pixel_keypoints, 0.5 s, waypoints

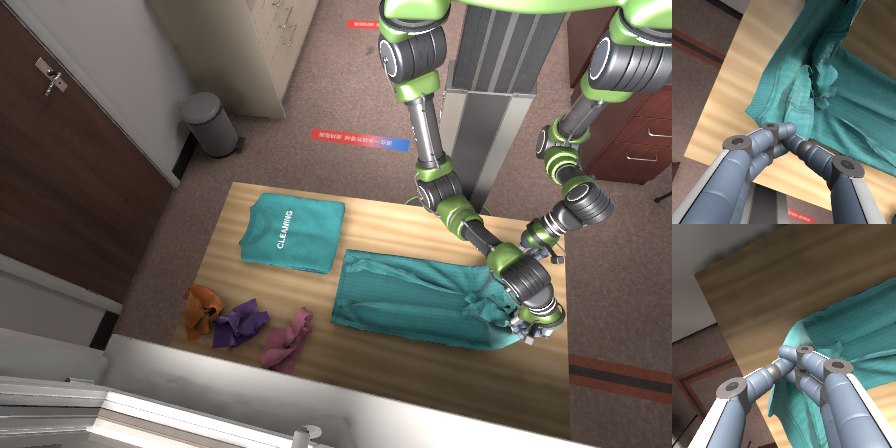R 474 270 962, 8 59 81, -85 -38 36, 0, tips 0 3 142, 12 3 144, -12 0 144. L 516 96 1044, 7 59 81, -99 16 -3, 0, tips 0 6 142, 12 4 143, -12 0 146. Base. Camera 2022, -11 -44 -89

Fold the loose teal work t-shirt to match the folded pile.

R704631499692661499683656499t500522485i500481490m500481489 L704514499t500479487i500516490m500521487 B500484500
